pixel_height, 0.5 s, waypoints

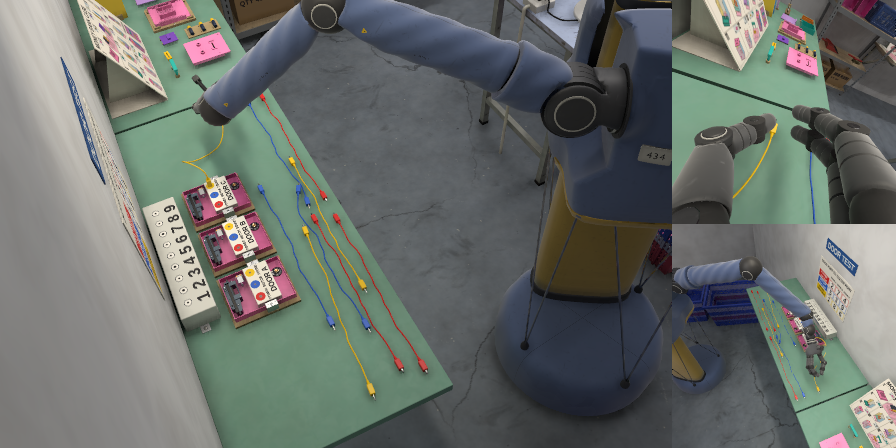R -478 1250 1532, -26 54 80, 83 -30 47, 20, tips 0 -22 176, 15 20 178, -15 20 178. Base. Camera 1375, -6 78 63, 100 8 0

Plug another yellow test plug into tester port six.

R214105053519486495501t500501500i500500500m500500500 B500500500
